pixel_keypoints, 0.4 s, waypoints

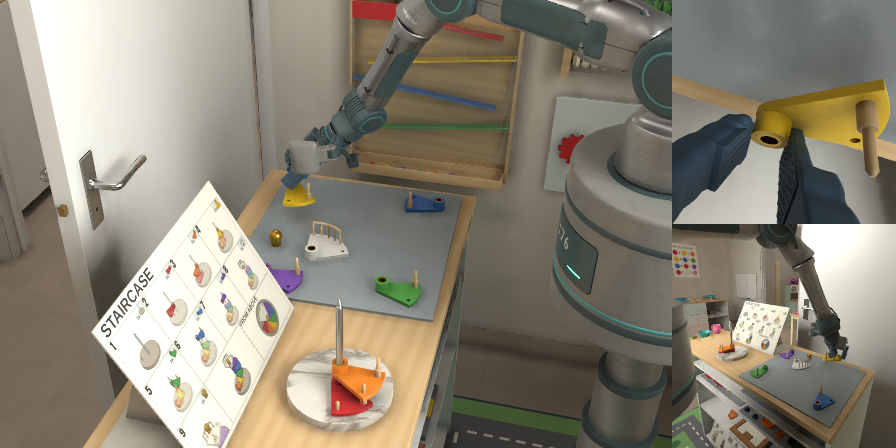R -101 -96 1877, -64 55 53, -20 54 -82, 25. Base. Camera 1044, -1 -83 -56

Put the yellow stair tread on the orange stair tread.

R501391426462451409464458419 B500500500
